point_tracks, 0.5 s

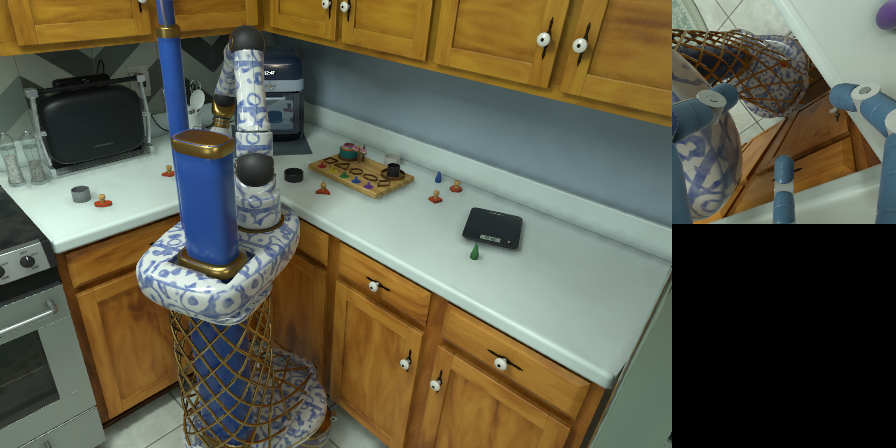R -414 -183 1703, -17 96 21, 38 -13 91, 78, tips 0 -47 147, 40 24 147, -41 24 147. Base. Camera 795, 4 -87 -50
0: (218.8, 134.6, 1.678)
1: (205.8, 170.1, 1.659)
2: (223.0, 169.1, 1.748)
3: (0.000, -0.047, 0.147)
4: (0.040, 0.024, 0.147)
5: (-0.041, 0.024, 0.147)
base: (0.000, 0.000, 0.000)

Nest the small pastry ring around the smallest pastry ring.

0: (182.2, 136.5, 1.660)
1: (166.7, 171.2, 1.633)
2: (186.0, 172.1, 1.724)
4: (0.040, 0.023, 0.147)
5: (-0.040, 0.023, 0.146)
base: (0.000, 0.000, 0.001)
